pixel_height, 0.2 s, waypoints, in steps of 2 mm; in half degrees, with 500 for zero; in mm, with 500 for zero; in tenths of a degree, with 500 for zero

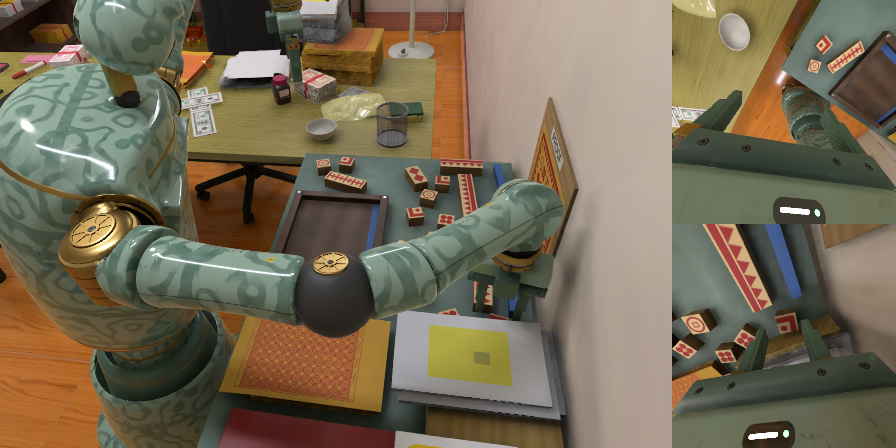R 222 651 493, -1 100 0, 93 1 -37, 47. L -120 469 1036, 1 100 0, 17 0 -99, 110. Base. Camera 1511, -4 68 74, 100 6 0

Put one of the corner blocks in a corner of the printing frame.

R498308429500499499500 L293063521 B500500500
